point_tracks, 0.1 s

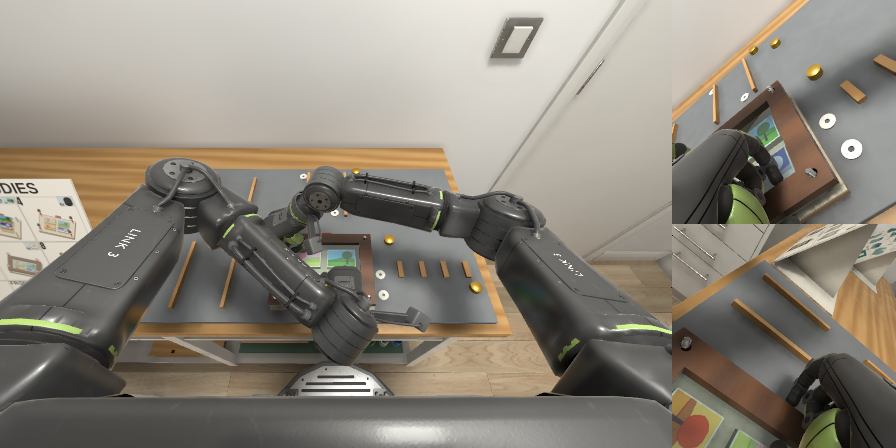R -122 67 604, 1 59 81, -100 2 0, 20, tips 17 23 107, 17 71 108, 6 45 64, -10 42 57, -22 42 51. L 27 160 539, 0 59 81, -1 81 -59, 19, tips 18 -23 108, 17 -68 108, 6 -45 63, -10 -43 55, -22 -42 50. Base. Head 0 54. Camera 569, 0 -59 -81
0: (272.5, 221.3, 0.507)
1: (291.5, 251.5, 0.604)
2: (274.5, 251.8, 0.604)
3: (0.017, 0.023, 0.107)
4: (0.017, 0.071, 0.108)
5: (0.006, 0.045, 0.064)
6: (-0.010, 0.042, 0.057)
7: (-0.022, 0.042, 0.051)
10: (350.6, 274.9, 0.441)
11: (348.1, 308.5, 0.527)
12: (347.7, 290.3, 0.550)
13: (0.018, -0.023, 0.108)
14: (0.017, -0.068, 0.108)
15: (0.006, -0.045, 0.063)
16: (-0.010, -0.043, 0.055)
17: (-0.022, -0.042, 0.050)
base: (0.000, 0.000, 0.000)
head: (-0.003, 0.942)

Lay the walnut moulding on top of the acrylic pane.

0: (272.3, 221.0, 0.507)
1: (291.2, 251.3, 0.604)
2: (274.4, 251.5, 0.604)
3: (0.016, 0.023, 0.107)
5: (0.006, 0.043, 0.071)
6: (-0.010, 0.041, 0.062)
7: (-0.021, 0.040, 0.055)
10: (350.7, 275.0, 0.441)
11: (348.1, 308.9, 0.527)
12: (347.7, 290.5, 0.550)
14: (0.017, -0.069, 0.108)
16: (-0.010, -0.044, 0.055)
head: (0.000, 0.941)
